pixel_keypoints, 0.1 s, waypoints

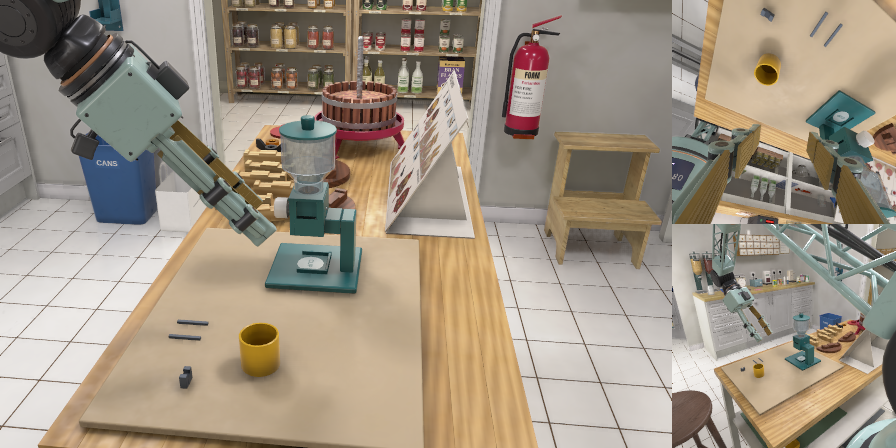R -114 -16 796, 60 61 52, -30 -43 85, 75. Camera 569, 1 -89 -45

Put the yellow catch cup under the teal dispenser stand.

R312535456408615476383561471
